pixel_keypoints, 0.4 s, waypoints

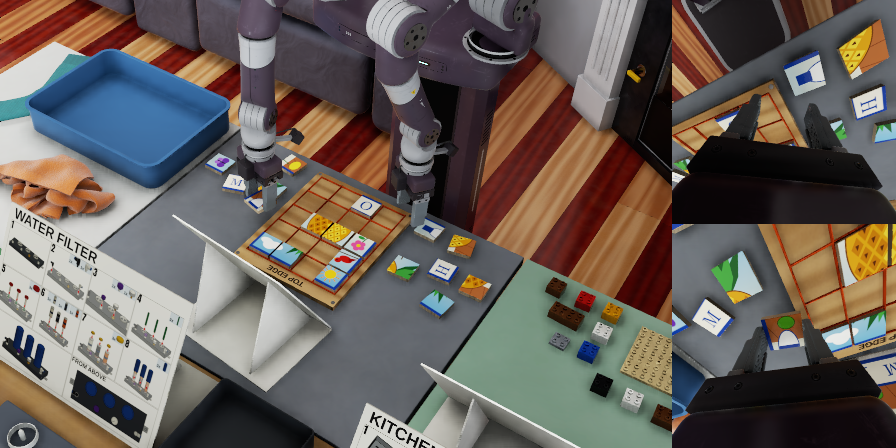R -161 -58 1949, -3 72 70, 66 54 -52, 50. L 159 -31 1941, -3 70 71, 36 67 -65, 62. Base. Camera 1389, 3 -71 -70

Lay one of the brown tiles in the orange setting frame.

R466384514454439511477457517 L622441485613524485618483487 B500500500
